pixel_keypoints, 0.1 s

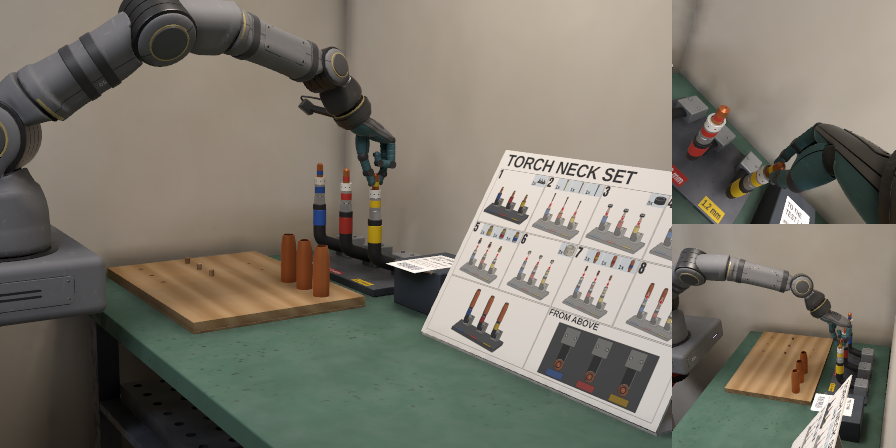R 68 -78 1534, 2 98 21, 85 -13 51, 0, tips 11 31 105, 15 49 106, 6 38 58. Base. Camera 396, 1 -98 -18

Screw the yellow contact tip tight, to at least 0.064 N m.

R538326500534432501542430499t503499500i498502500m500500500
